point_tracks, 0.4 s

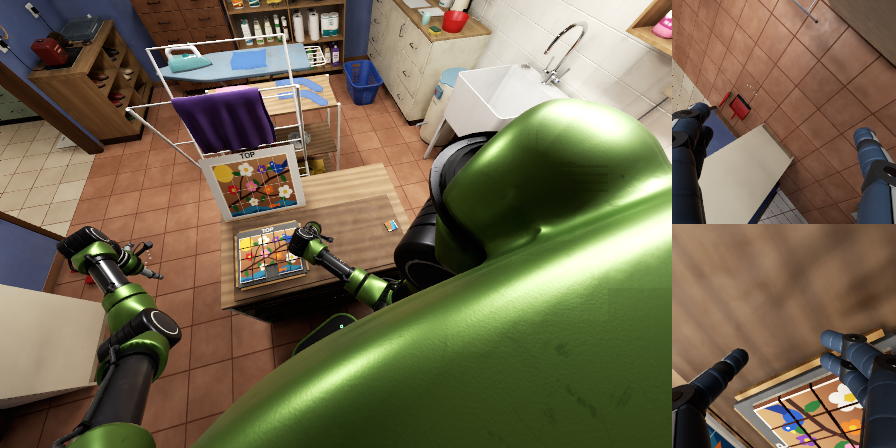R -88 79 957, 2 37 93, -25 90 -36, 66, tips 0 -42 145, 12 41 147, -12 41 146. L -691 138 804, -36 14 92, 66 74 14, 126, tips 0 75 145, 12 -74 147, -12 -74 147. Base. Head -37 61. Camera 956, 0 -48 -88
0: (311.1, 232.1, 0.846)
1: (317.3, 232.3, 0.972)
2: (311.5, 251.1, 0.941)
3: (0.000, -0.042, 0.145)
4: (0.012, 0.041, 0.147)
5: (-0.012, 0.041, 0.146)
10: (125.7, 262.0, 0.694)
11: (158.1, 275.7, 0.815)
12: (126.4, 246.6, 0.794)
13: (0.000, 0.075, 0.145)
14: (0.012, -0.074, 0.147)
15: (-0.012, -0.074, 0.147)
base: (0.000, 0.000, 0.000)
head: (-0.641, 1.069)

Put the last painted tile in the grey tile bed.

0: (343.8, 221.1, 0.868)
1: (349.5, 225.3, 0.991)
2: (338.7, 240.7, 0.963)
5: (-0.012, 0.042, 0.146)
10: (125.7, 262.0, 0.694)
11: (158.0, 275.8, 0.815)
12: (126.3, 246.6, 0.794)
head: (-0.640, 1.068)
